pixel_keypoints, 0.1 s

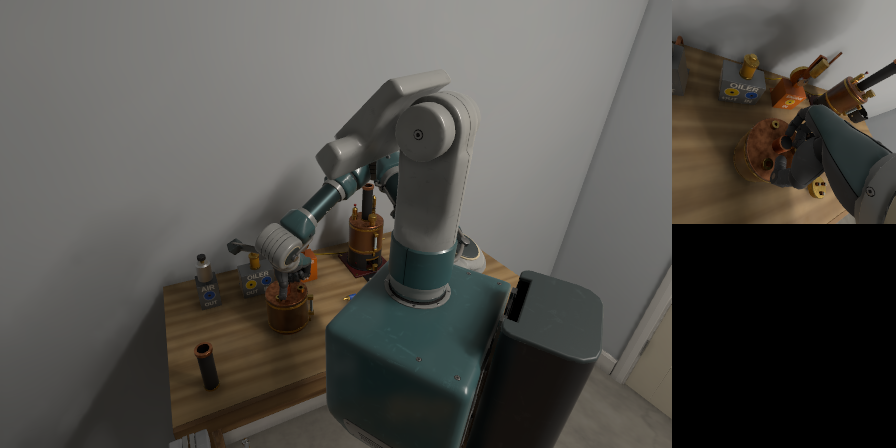R -120 162 917, -3 87 49, 14 -48 87, 20, tips 16 22 106, 17 69 107, 6 44 73, -10 40 65, -21 39 59. Base. Camera 701, 0 -87 -49

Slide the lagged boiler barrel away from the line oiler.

R450535501449604497454587504t500501500i499502500m500500502r500499501l500500501 B500500500
